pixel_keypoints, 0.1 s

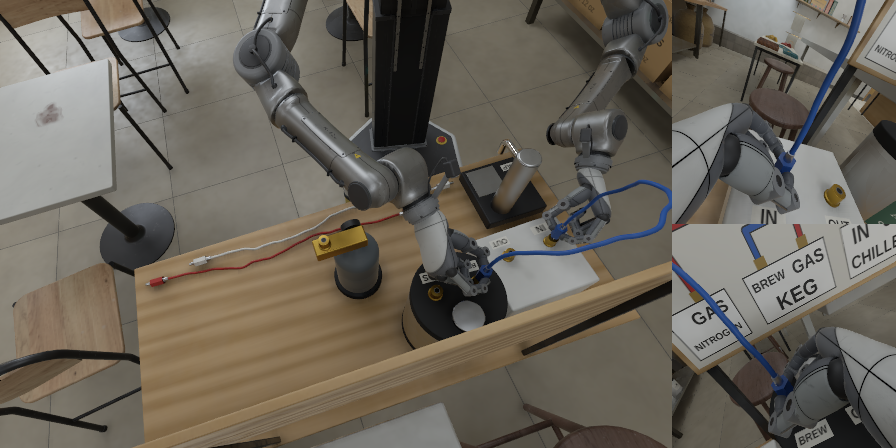R 261 88 659, 86 42 29, -29 87 -41, 4, tips 18 37 121, 21 66 123, 7 49 68, -11 46 60. L 459 20 794, -67 66 34, -53 -74 40, 4, tips 17 -37 121, 20 -66 122, 7 -49 68, -11 -47 60. Base. Camera 917, -8 -46 -88

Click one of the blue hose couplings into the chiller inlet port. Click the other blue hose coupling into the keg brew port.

R594535504648569503648584506t504531485i505470481m500500499r499501500 L768456503713509501719519504t504470486i504526484m500500500r500500500 B500500500
